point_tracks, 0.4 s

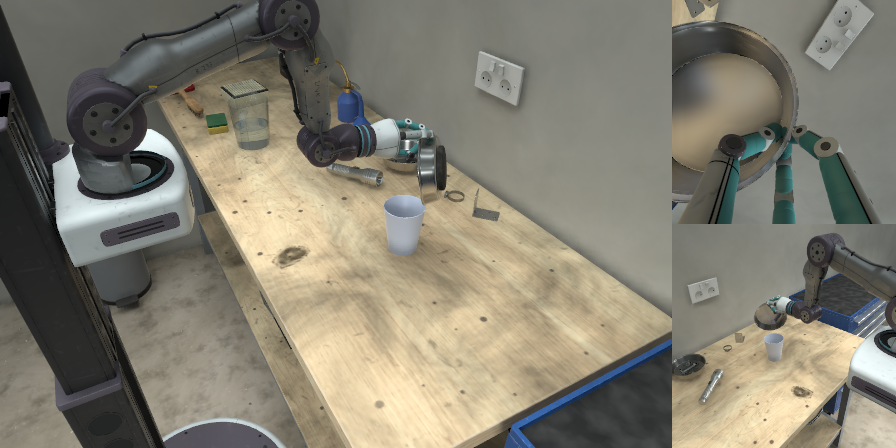R 178 -172 981, 92 -14 37, 8 -86 -51, 0, tips 0 -9 123, 2 1 121, -4 3 121. Camera 711, -3 -81 -58
0: (371.6, 139.2, 0.936)
1: (425.5, 139.5, 0.986)
2: (427.3, 129.8, 0.976)
3: (0.000, -0.009, 0.123)
4: (0.002, 0.001, 0.121)
5: (-0.004, 0.003, 0.121)

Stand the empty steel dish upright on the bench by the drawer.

0: (371.5, 139.4, 0.934)
1: (424.1, 147.4, 0.992)
2: (428.8, 121.6, 0.965)
3: (0.000, 0.017, 0.105)
4: (-0.023, -0.014, 0.093)
5: (0.022, -0.012, 0.095)
